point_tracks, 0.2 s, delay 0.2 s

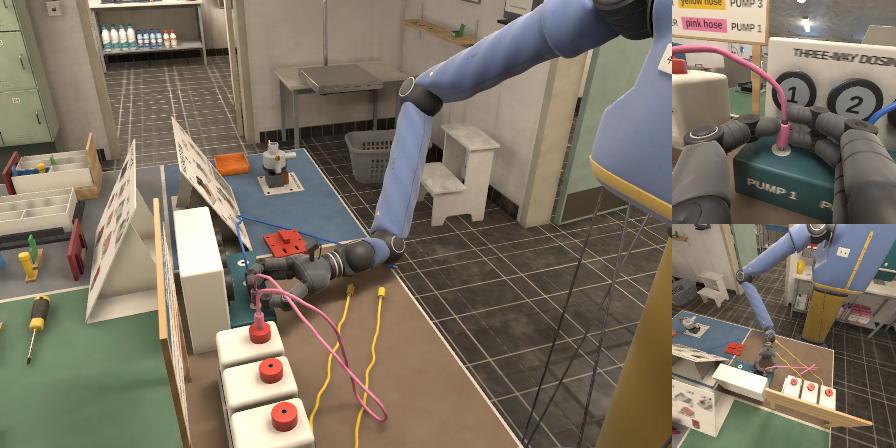R -176 143 1102, -86 26 -44, -51 -47 72, 6, tips 0 -15 157, 15 11 161, -15 15 160. Base. Camera 764, 0 -87 -49
0: (301.9, 274.4, 1.154)
1: (253.1, 295.1, 1.092)
2: (248.3, 288.1, 1.111)
3: (0.000, -0.015, 0.157)
4: (0.015, 0.011, 0.161)
5: (-0.015, 0.015, 0.160)
base: (0.000, 0.000, 0.000)

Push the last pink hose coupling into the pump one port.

0: (302.7, 277.9, 1.159)
1: (253.7, 297.9, 1.100)
2: (249.9, 292.5, 1.114)
3: (0.000, 0.001, 0.148)
4: (0.015, -0.005, 0.151)
5: (-0.015, 0.000, 0.152)
